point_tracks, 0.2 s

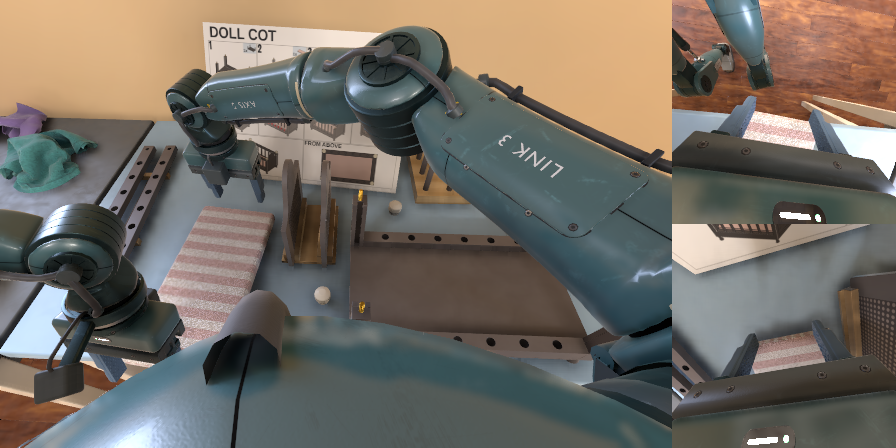R -189 -61 607, 1 54 84, 99 12 -9, 75. L -240 192 396, -6 83 56, -99 -12 8, 75. Base. Head -12 52. Camera 503, 0 -61 -79
0: (217.7, 146.0, 0.505)
1: (214.7, 189.2, 0.611)
2: (261.8, 194.5, 0.602)
10: (114.0, 310.8, 0.329)
11: (111.4, 368.1, 0.400)
12: (181.6, 380.3, 0.392)
base: (0.000, 0.000, 0.000)
head: (-0.211, 0.909)

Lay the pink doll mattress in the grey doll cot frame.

0: (222.0, 157.4, 0.524)
1: (218.6, 196.6, 0.631)
2: (264.1, 201.8, 0.622)
10: (128.4, 318.5, 0.351)
11: (120.0, 375.6, 0.417)
12: (187.3, 387.8, 0.409)
